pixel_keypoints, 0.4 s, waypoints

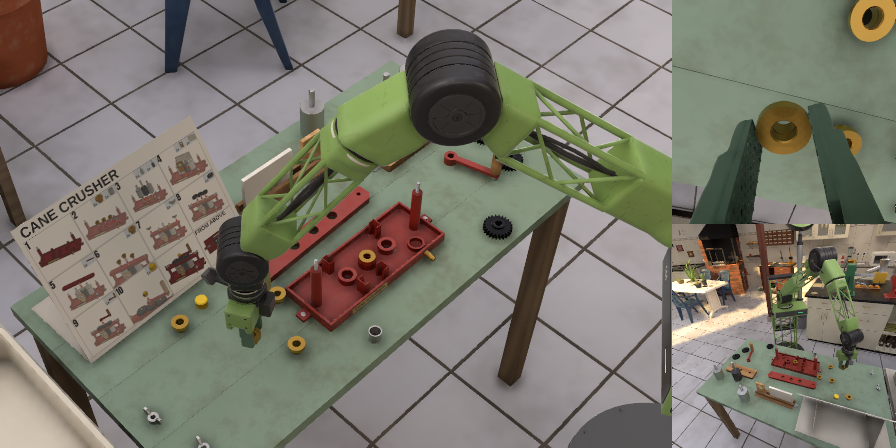R -154 206 1720, -1 67 74, 27 -72 64, 33. Base. Camera 1499, 1 -67 -74

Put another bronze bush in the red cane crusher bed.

R458504497456581500462555496 B500500500
